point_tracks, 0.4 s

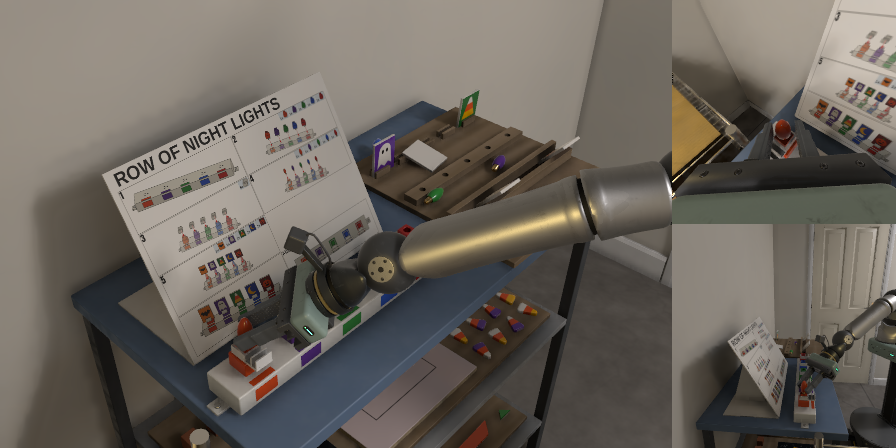R -119 143 1040, -83 43 37, 4 -60 80, 31. Base. Camera 1703, 0 -80 -61
0: (319.2, 294.5, 0.996)
1: (243.4, 343.5, 1.020)
2: (248.4, 316.5, 1.060)
base: (0.000, 0.000, 0.000)

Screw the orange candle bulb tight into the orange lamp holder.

0: (314.5, 274.4, 1.022)
1: (249.3, 341.5, 1.018)
2: (240.4, 316.0, 1.057)
